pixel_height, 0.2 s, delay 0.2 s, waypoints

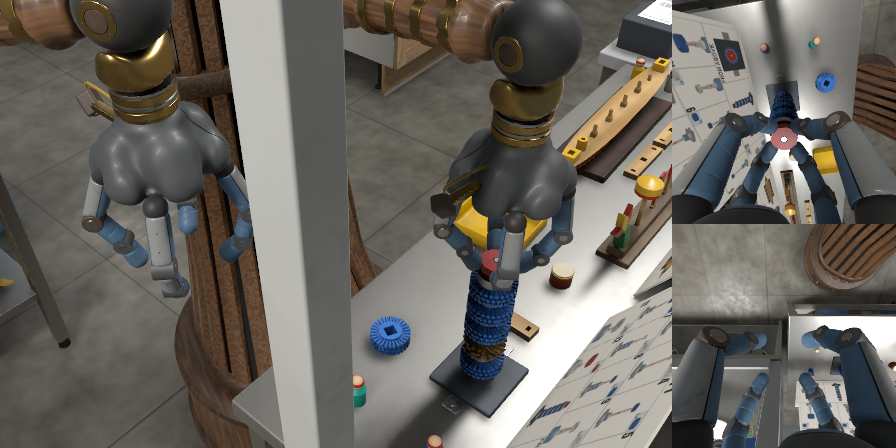R -182 529 562, 0 100 0, 100 0 6, 76, tips 0 -48 179, 47 0 179, 0 47 179, -47 0 179. L 172 603 611, -1 100 0, -100 -1 9, 33, tips 0 26 177, 26 0 177, 1 -26 177, -26 0 178. Base. Camera 832, -2 66 75, 100 3 0

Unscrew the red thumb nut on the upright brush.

R182248303500499501501i501500501m500501501r499500501 L498257230500403500485t500472483i460499472m497540471r541503471 B500500500
